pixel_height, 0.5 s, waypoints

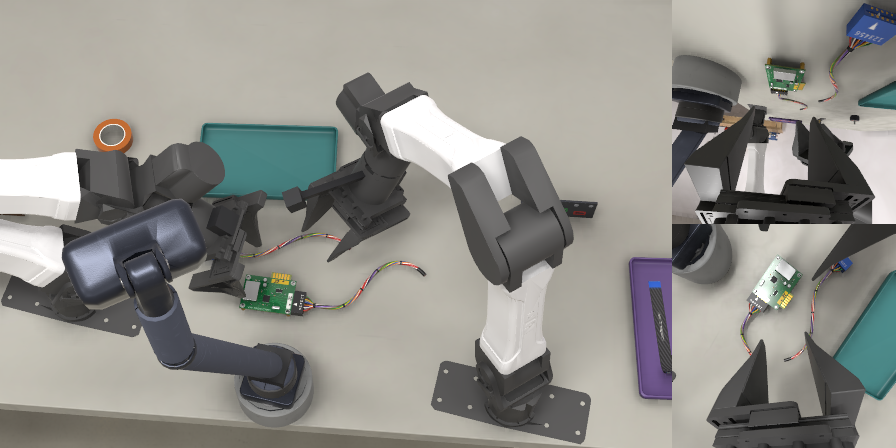R -47 1324 668, -37 91 -19, -62 -9 78, 52. L -145 1322 628, 71 69 -16, 25 -3 97, 72. Camera 1396, -2 89 46, 100 2 0

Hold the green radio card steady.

R314243068498502500500 L247273071501504498503
